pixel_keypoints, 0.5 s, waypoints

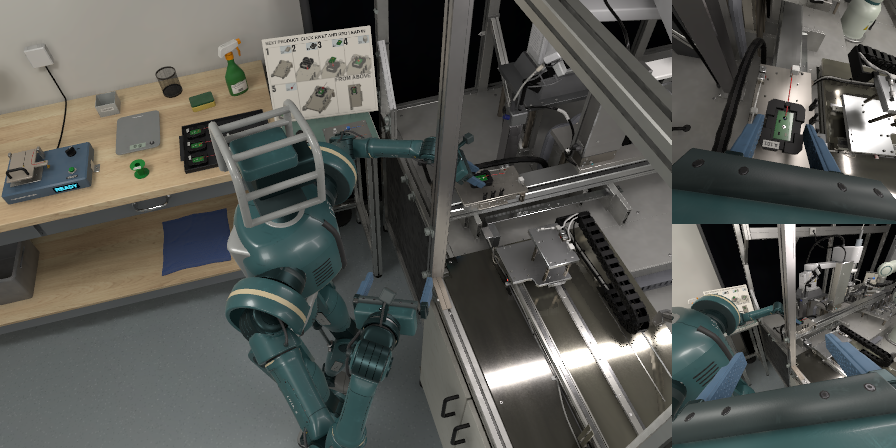R 124 115 1093, 31 -56 77, 94 5 -35, 110. L 438 -146 1707, 77 32 55, 13 76 -63, 54. Base. Camera 1368, -9 -62 -78

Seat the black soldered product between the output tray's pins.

R546648500 L624401487652443477652420473 B499500500
